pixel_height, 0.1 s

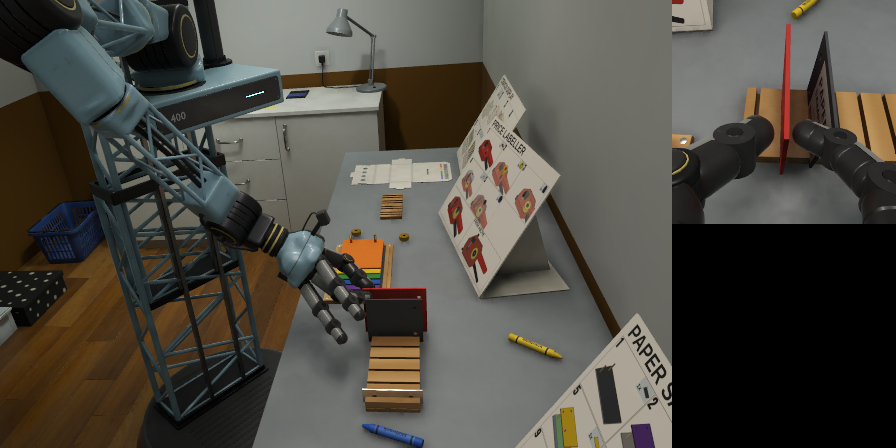R -5 598 918, 81 57 -11, -13 -1 -99, 13, tips 0 -20 176, 30 125 157, 0 17 178, -30 124 157. Camera 704, -4 44 90, 100 9 0

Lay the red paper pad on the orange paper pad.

R361288106500500500499t500502500i500500500m500499500r500500501
